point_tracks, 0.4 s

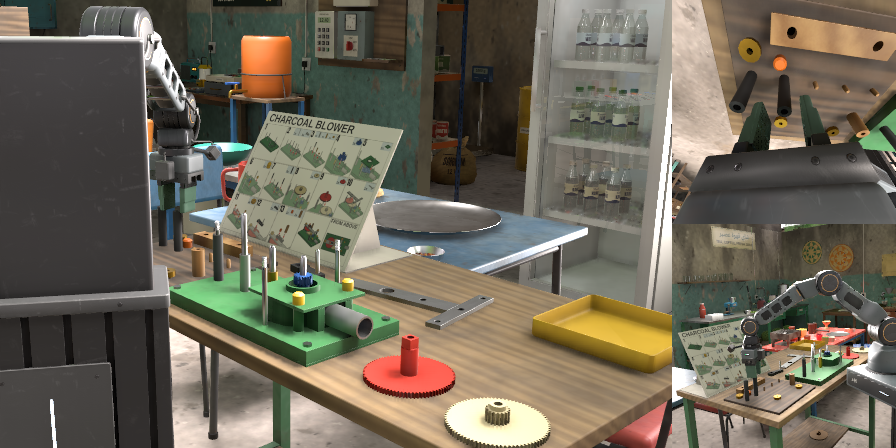R -320 -40 1677, -2 97 23, 89 12 -44, 38. Base. Camera 474, 1 -97 -24
0: (175.0, 144.2, 1.649)
1: (165.0, 201.8, 1.689)
2: (188.4, 204.9, 1.664)
base: (0.000, 0.000, 0.000)

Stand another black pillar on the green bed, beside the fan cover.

0: (175.3, 156.5, 1.654)
1: (165.4, 213.6, 1.695)
2: (188.7, 216.9, 1.669)
